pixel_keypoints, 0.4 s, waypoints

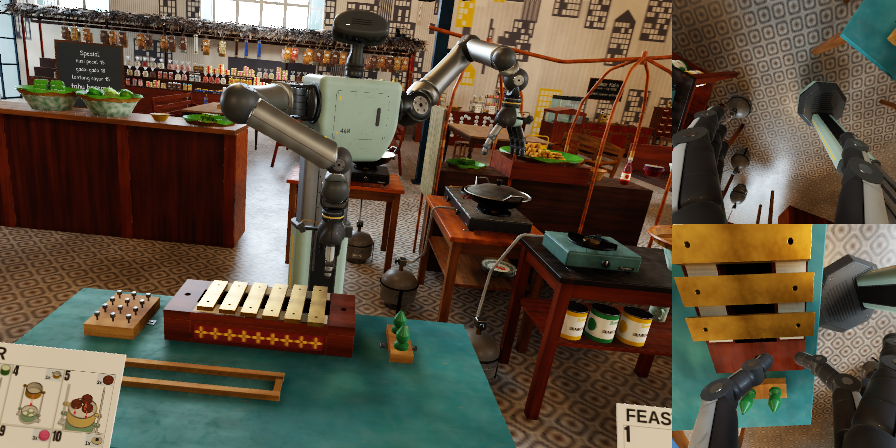R -22 126 1336, -8 94 33, 0 -33 95, 24, tips 0 -22 145, 23 103 129, 0 20 146, -23 98 133. L 571 -252 1631, -9 95 31, -90 5 -43, 126, tips 0 76 145, 23 -74 147, 0 -74 147, -23 -74 147. Base. Camera 1517, 9 -95 -31

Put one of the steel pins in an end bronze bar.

R441513474439579473437566479t500500500i500500500m500500500r500504496 L671337500 B500500500
